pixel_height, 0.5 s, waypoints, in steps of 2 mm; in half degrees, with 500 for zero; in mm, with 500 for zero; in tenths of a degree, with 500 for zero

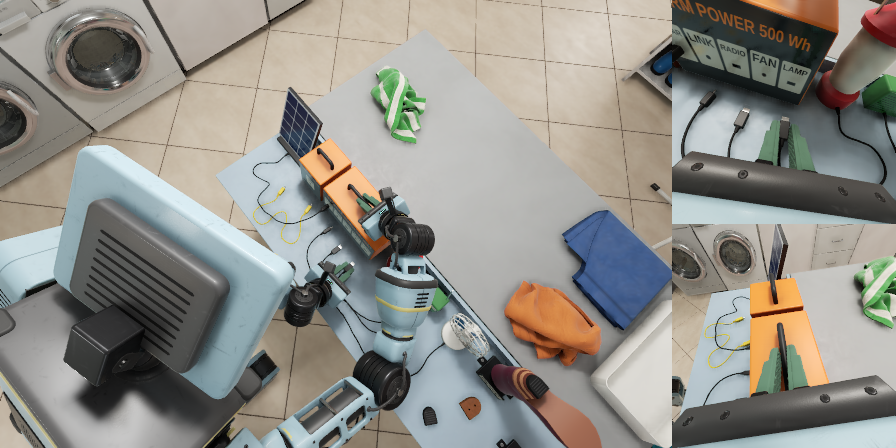R 93 880 320, -42 64 65, 78 -12 62, 10. L 54 1004 163, 55 64 53, 69 0 -72, 13. Base. Camera 1685, 2 96 28, 100 -2 0

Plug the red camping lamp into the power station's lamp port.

R363201397498499500490 L353258351500511500487 B500500500
